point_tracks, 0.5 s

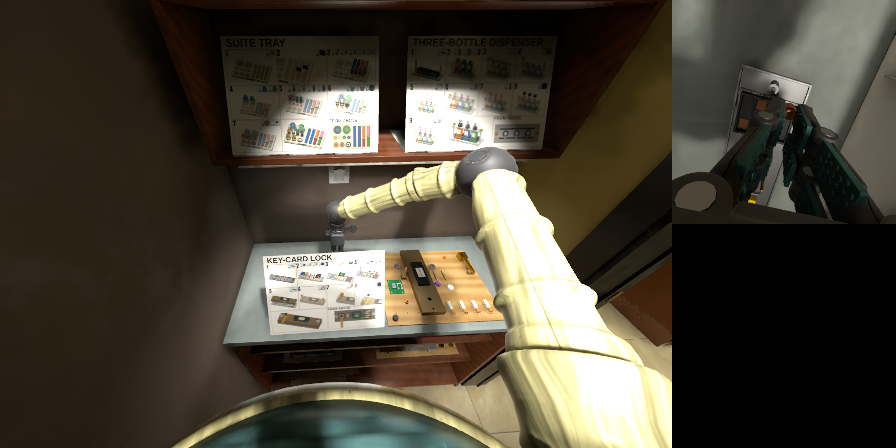R 6 130 997, 0 76 65, 5 65 -76, 11. Base. Camera 845, 0 -76 -65
0: (336.3, 232.6, 0.919)
1: (336.1, 249.7, 1.009)
2: (336.5, 254.9, 0.985)
base: (0.000, 0.000, 0.000)

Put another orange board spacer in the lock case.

0: (312.7, 238.8, 0.926)
1: (314.5, 255.6, 1.015)
2: (314.4, 260.1, 0.995)
